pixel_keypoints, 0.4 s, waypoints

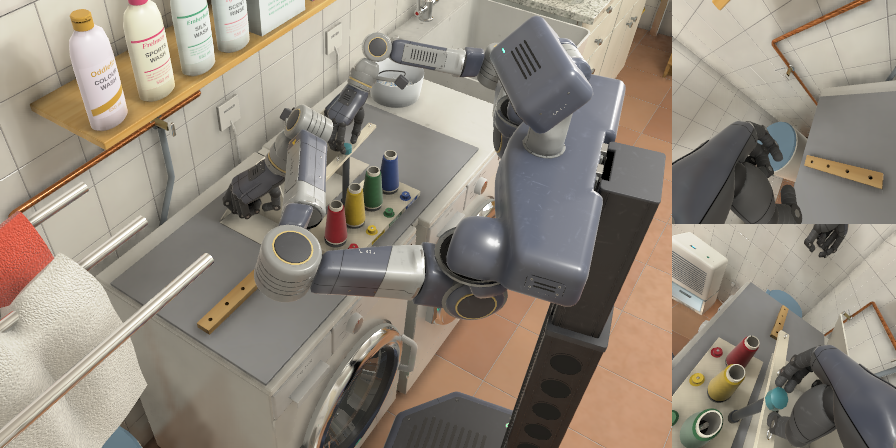R 27 -195 1635, 0 72 69, -68 51 -53, 31, tips 14 24 124, 23 70 125, 6 70 125, -10 40 66, -22 39 59. L -163 -21 1354, 0 72 70, 99 -11 12, 18, tips 17 -24 107, 17 -70 108, 6 -43 74, -10 -40 66, -21 -39 60. Base. Camera 1229, 0 -72 -70

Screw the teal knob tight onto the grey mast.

R510316500510368505509390496t500500500i500500500m500500500r500500499l500500500 L413414500429481500407485500t500500500i500499499m500500499r500500499l500500500 B500500500
